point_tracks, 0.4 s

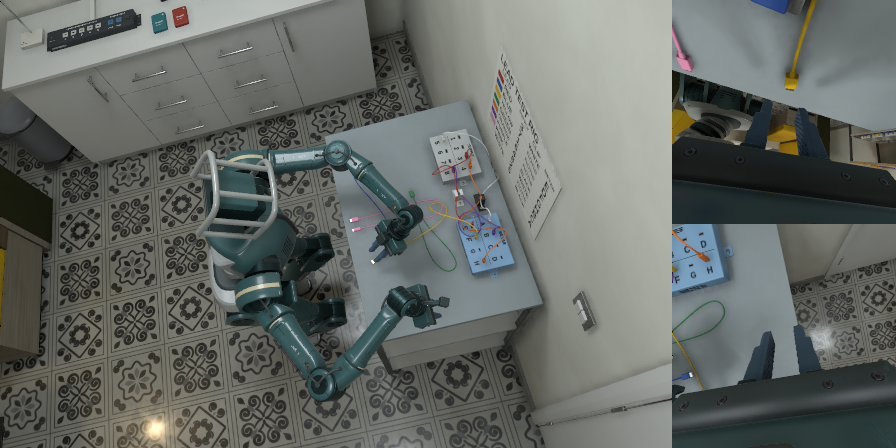R 285 247 1528, 56 24 79, 19 90 -40, 25. L 130 98 1746, -46 58 67, 40 81 -42, 29. Base. Camera 1699, -16 -38 -91
0: (415.9, 304.2, 1.433)
1: (432.3, 301.6, 1.537)
2: (436.4, 316.6, 1.519)
10: (394.0, 232.2, 1.665)
11: (377.7, 259.2, 1.735)
12: (371.2, 246.8, 1.756)
base: (0.000, 0.000, 0.000)

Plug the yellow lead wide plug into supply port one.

10: (394.3, 232.3, 1.669)
11: (378.3, 259.6, 1.738)
12: (371.6, 247.3, 1.759)
